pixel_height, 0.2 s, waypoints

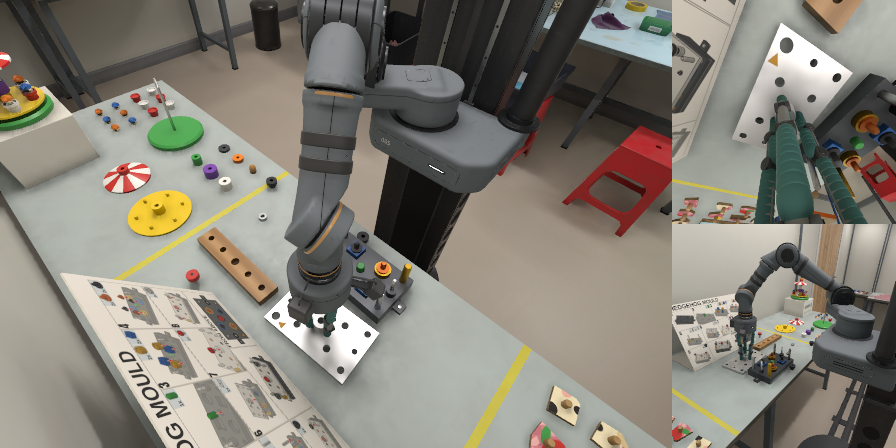R -9 626 263, 1 100 -1, -54 1 84, 30. Base. Camera 657, 3 78 63, 100 -3 0

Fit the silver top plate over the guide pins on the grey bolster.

R320318041500500500470
